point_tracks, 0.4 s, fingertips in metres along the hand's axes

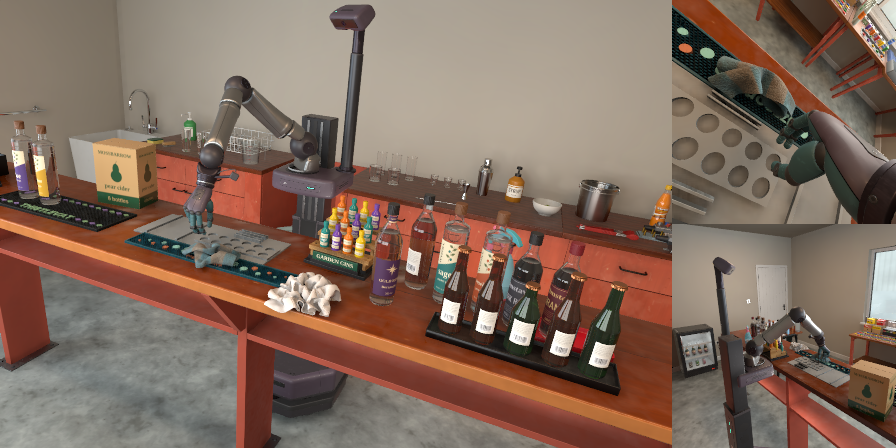R -437 12 1582, 1 82 57, -39 53 -76, 27, tips 15 25 125, 24 68 126, 7 68 126, -10 40 66, -21 39 59. Base. Camera 674, 9 -93 -35
0: (198.2, 195.8, 1.514)
1: (208.7, 222.8, 1.600)
2: (200.3, 230.3, 1.564)
3 thumb: (0.015, 0.025, 0.125)
4 index: (0.024, 0.068, 0.126)
5 middle: (0.007, 0.068, 0.126)
6 ring: (-0.010, 0.040, 0.066)
7 little: (-0.021, 0.039, 0.059)
base: (0.000, 0.000, 0.000)

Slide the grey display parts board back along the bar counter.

0: (199.8, 206.3, 1.535)
1: (210.1, 232.3, 1.621)
2: (201.8, 240.0, 1.585)
3 thumb: (0.015, 0.026, 0.125)
